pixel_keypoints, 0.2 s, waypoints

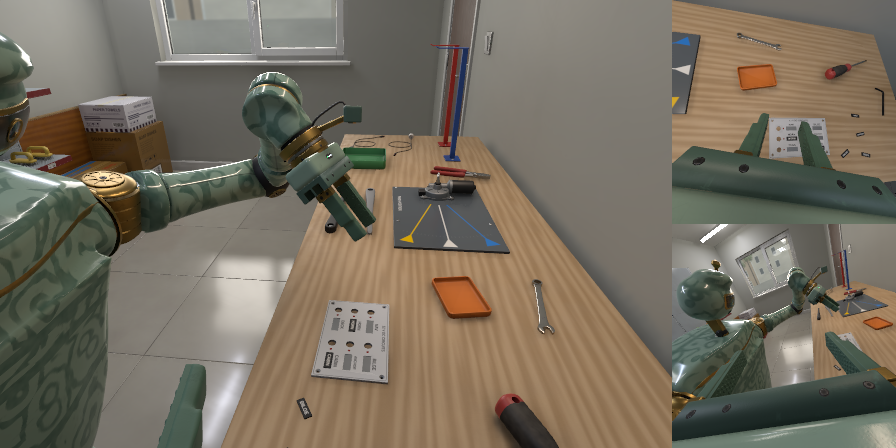R -132 82 188, -11 -38 92, 99 7 14, 110. L 37 0 580, 60 79 11, -34 38 -86, 42. Camera 412, -1 -89 -45

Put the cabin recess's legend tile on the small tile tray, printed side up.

R063965496 L476438434518560455527532454
